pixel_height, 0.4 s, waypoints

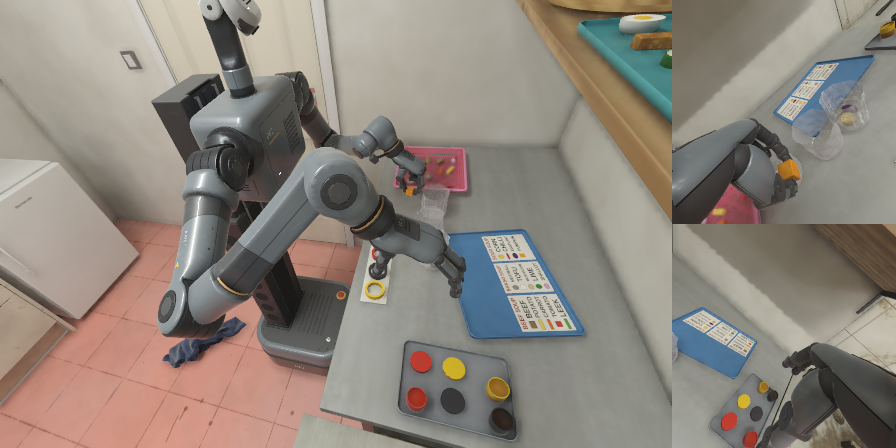R 78 415 305, 1 100 0, 98 -1 -17, 96, tips 17 -13 122, 29 106 123, 6 107 125, -18 107 121. L 169 636 797, 0 100 1, -94 0 34, 8, tips 16 -29 123, 25 -63 124, 6 -45 64, -14 -43 56. Base. Camera 780, -9 69 72, 99 13 0

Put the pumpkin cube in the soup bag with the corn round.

R413270364t500500500 L414210145500529500492t501493498i500507498m500500500r500500500
